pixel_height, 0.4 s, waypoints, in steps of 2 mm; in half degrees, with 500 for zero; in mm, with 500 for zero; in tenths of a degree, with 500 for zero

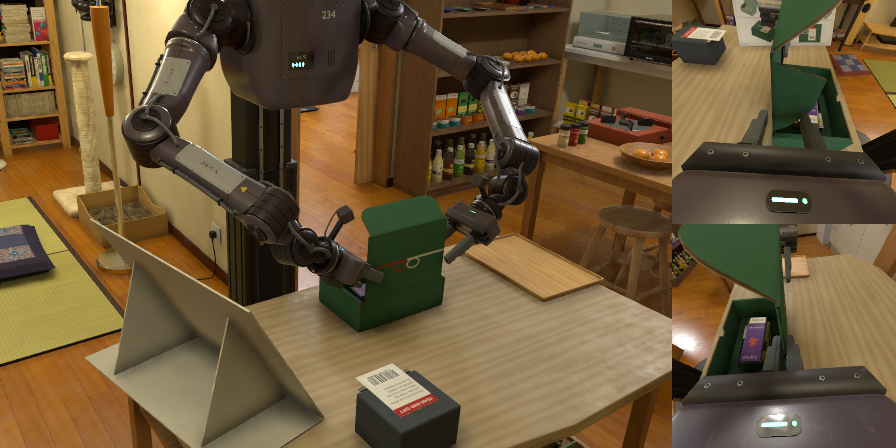R 95 612 1171, 71 50 49, 57 0 -82, 7. L 240 614 1284, -72 51 -48, -56 0 83, 46. Base. Camera 1494, 1 40 92, 100 -3 0

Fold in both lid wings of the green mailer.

R374273441500502500498 L431256440499500500461
